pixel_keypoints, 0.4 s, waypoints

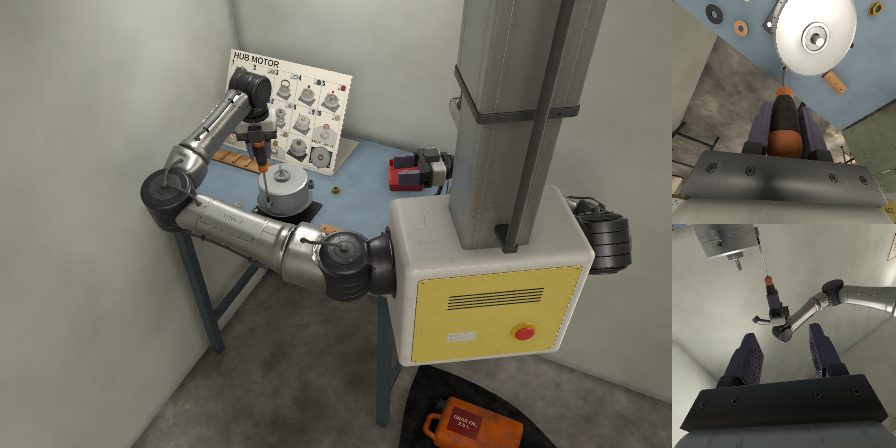R 161 -134 1445, -99 10 -4, 10 69 -72, 56. L -186 -180 1427, 4 71 70, 100 -7 1, 29. Base. Camera 1922, -4 -72 -69

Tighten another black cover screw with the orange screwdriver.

R610410501560405500566433500 L415309485431371487413376484 B500500500
